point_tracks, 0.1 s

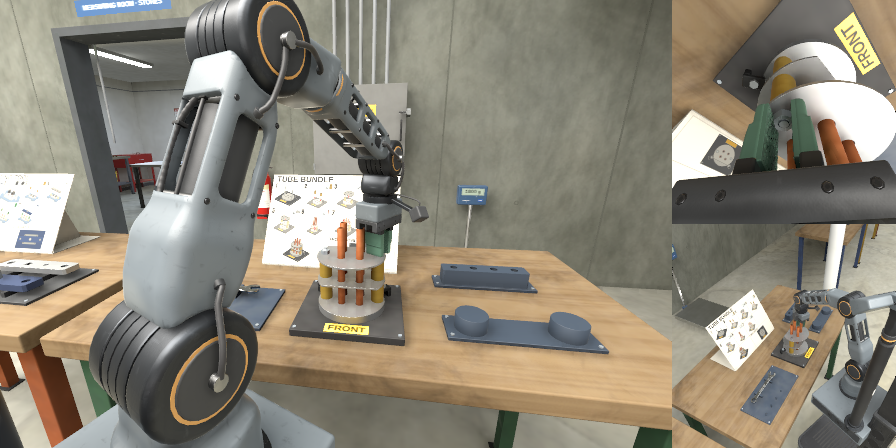R 91 51 653, 1 96 28, -66 22 -72, 16. Base. Camera 392, -1 -96 -28
0: (378.9, 191.4, 0.619)
1: (382.1, 244.6, 0.666)
2: (372.6, 249.2, 0.640)
base: (0.000, 0.000, 0.000)

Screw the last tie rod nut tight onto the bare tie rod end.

0: (378.9, 191.4, 0.619)
1: (381.6, 246.1, 0.656)
2: (373.3, 247.4, 0.650)
